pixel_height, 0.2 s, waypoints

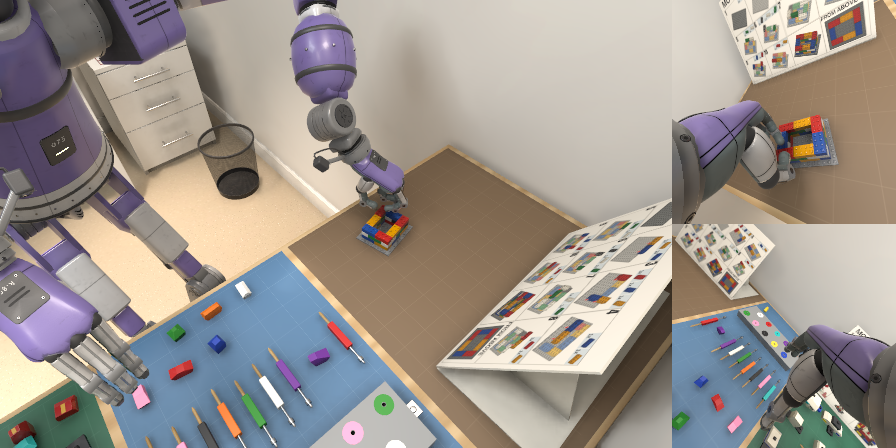R -284 430 200, 0 100 0, 85 0 -52, 96, tips 15 -12 123, 21 106 124, 4 106 125, -13 107 122. L 73 617 586, 0 100 0, -96 0 26, 5, tips 18 -32 105, 18 -61 107, 6 -44 73, -10 -40 65. Base. Camera 655, -3 75 67, 100 4 0

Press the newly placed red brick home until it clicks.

R100348225 L380209038500445500499t500500501i500501500m500500501r500500500 B500500500
